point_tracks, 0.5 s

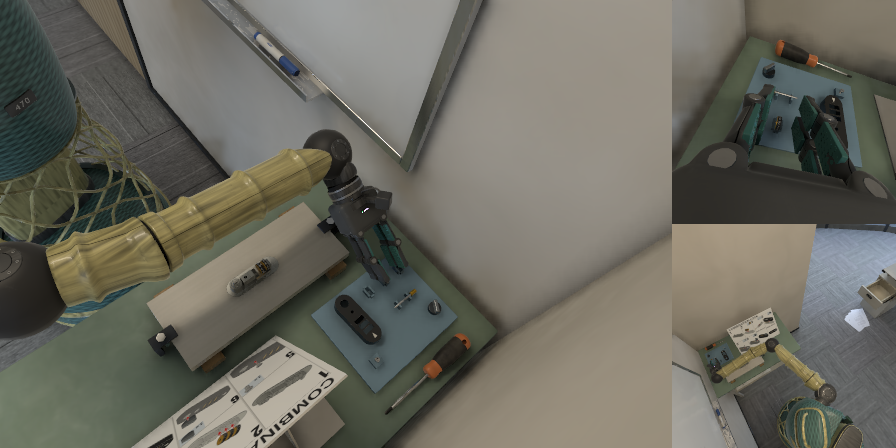R 93 76 827, 47 85 24, -76 53 -38, 34. Base. Camera 1595, 10 -48 -87
0: (355.5, 208.4, 0.798)
1: (395.5, 255.5, 0.838)
2: (374.5, 272.0, 0.817)
base: (0.000, 0.000, 0.000)

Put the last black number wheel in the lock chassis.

0: (353.7, 212.7, 0.812)
1: (390.3, 261.4, 0.847)
2: (375.7, 272.9, 0.833)
